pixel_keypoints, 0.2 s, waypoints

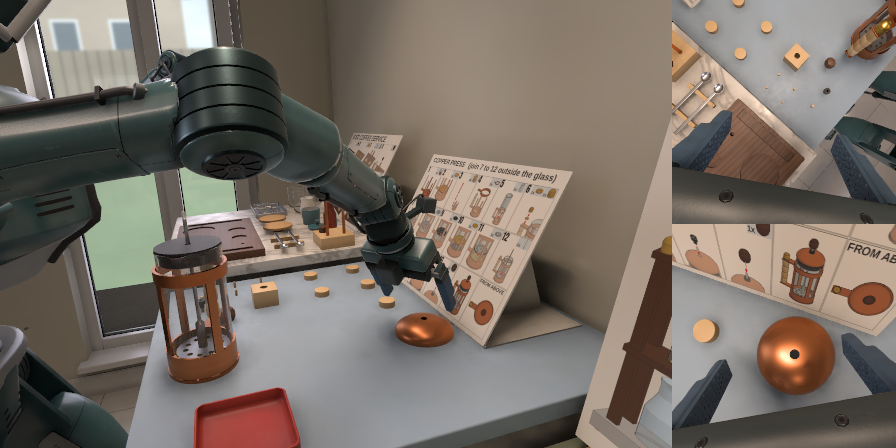R 136 119 722, 38 73 57, 76 10 -64, 108. L -290 -164 968, 36 93 -6, -68 22 -70, 98. Base. Camera 367, -6 -97 -24

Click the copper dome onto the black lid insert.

R561548509554605511618633507 L353317500 B500500500
